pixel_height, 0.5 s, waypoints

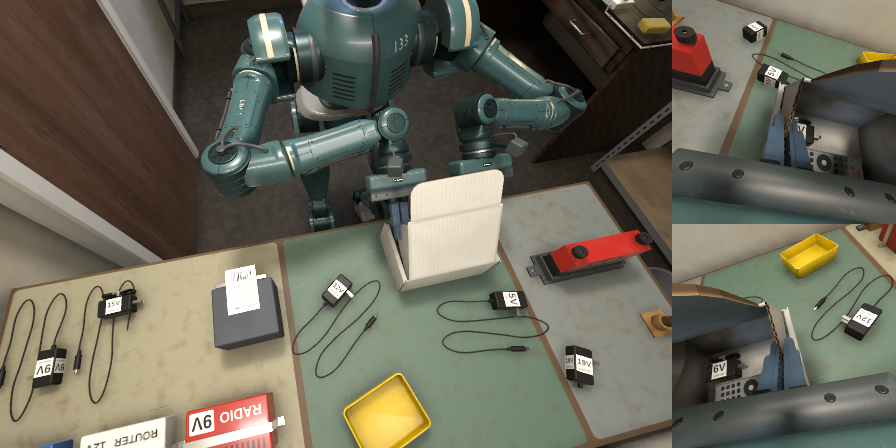R 137 562 259, 15 59 -79, -99 4 -16, 3. L 311 563 297, 17 60 -78, -97 -2 -23, 3. Base. Camera 679, 1 90 44, 100 -1 0

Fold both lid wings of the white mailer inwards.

R400232114500500500501 L481216110501502501501
